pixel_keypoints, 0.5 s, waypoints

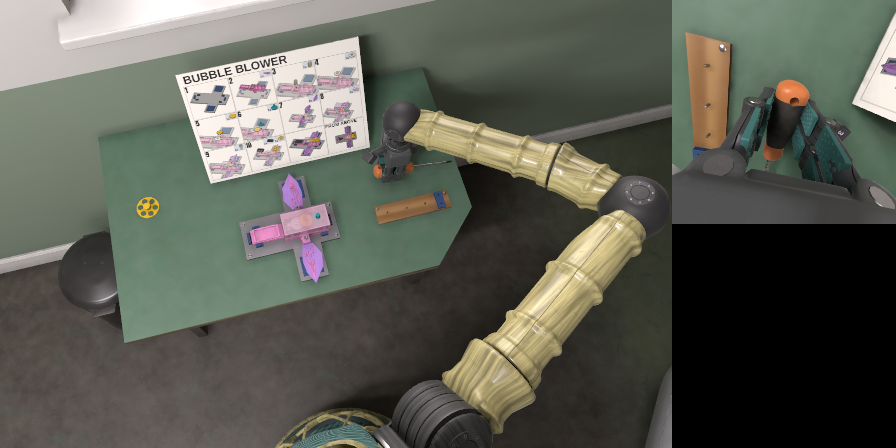R 135 -138 1488, -3 35 93, -18 -92 34, 32. Base. Camera 2141, 0 -35 -94

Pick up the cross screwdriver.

R604350459573402449569378448 B500500500
